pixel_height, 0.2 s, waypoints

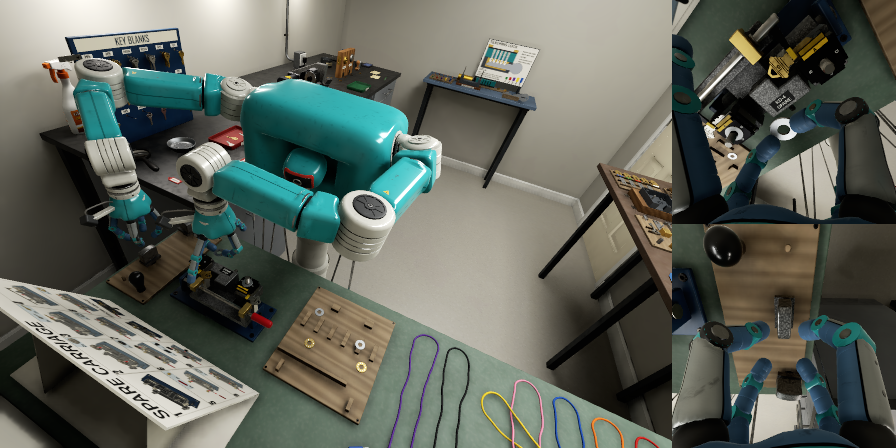R -401 556 548, 0 100 0, -35 0 94, 38, tips 0 -25 123, 26 0 123, 0 26 123, -25 0 123. L -187 507 468, 1 100 0, -93 1 36, 16, tips 0 16 111, 87 0 116, 0 -14 111, -87 0 116. Base. Camera 661, 9 64 76, 99 -14 0

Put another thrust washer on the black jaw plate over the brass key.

R141234106500500500501t500500501i500500500m500500500r500500500 L197245153500506501485t500498498i500500500m500503498r500500500 B500500500
